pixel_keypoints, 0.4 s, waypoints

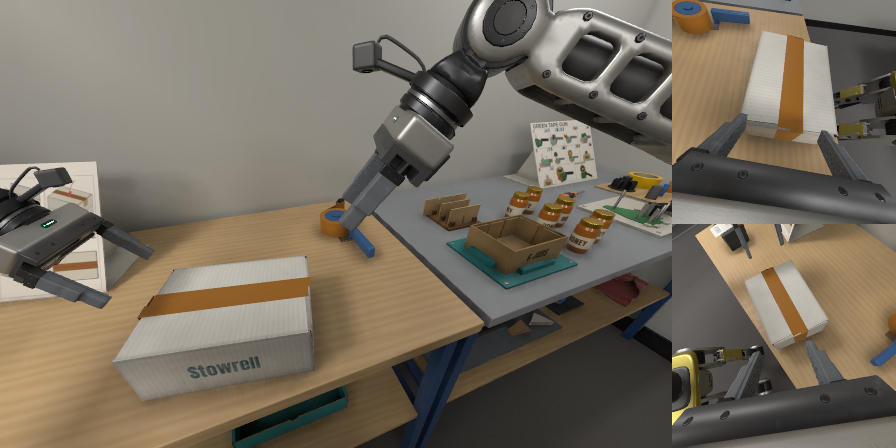R 21 -24 305, -57 69 45, 7 -50 86, 60. L -334 77 382, 70 58 41, 9 50 -86, 98. Base. Camera 421, 0 -86 -50

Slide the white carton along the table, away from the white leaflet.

R585346499516494500517452500 L198505503261614502311538502 B500500551
